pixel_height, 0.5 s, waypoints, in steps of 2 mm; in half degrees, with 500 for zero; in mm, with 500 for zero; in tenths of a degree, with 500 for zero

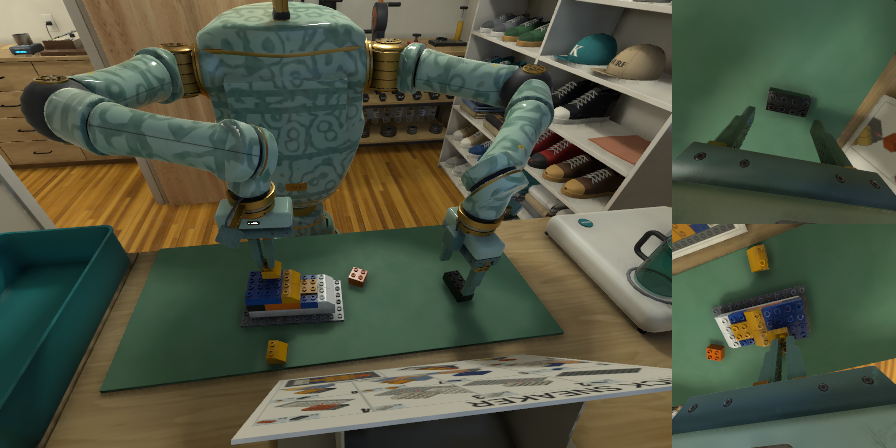R -123 405 375, 0 100 0, -100 0 -7, 8. L 238 463 401, -1 100 0, 21 0 -98, 78. Base. Camera 1366, 0 65 76, 100 0 0

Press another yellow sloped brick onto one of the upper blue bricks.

R264260480500500500492 L461271450500499500500 B500500500
